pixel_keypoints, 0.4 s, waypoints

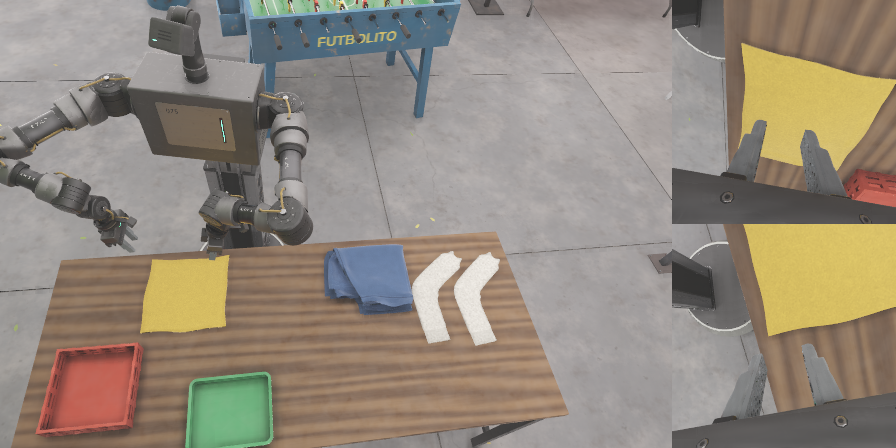R -679 64 1427, 17 55 82, 9 82 -56, 37. L -411 92 1435, -32 56 76, 9 82 -57, 36. Base. Camera 2239, 8 -57 -82

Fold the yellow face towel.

R275498500298517500295538500 L381510500 B509500549
